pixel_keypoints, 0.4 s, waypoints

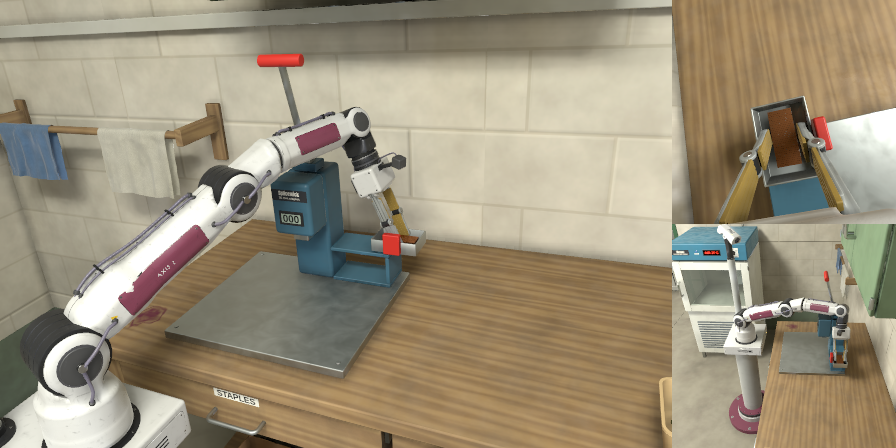R 148 22 1353, 42 88 23, -43 41 -80, 40. Camera 699, -8 -91 -40

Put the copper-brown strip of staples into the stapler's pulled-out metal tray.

R539423479566481482557499483
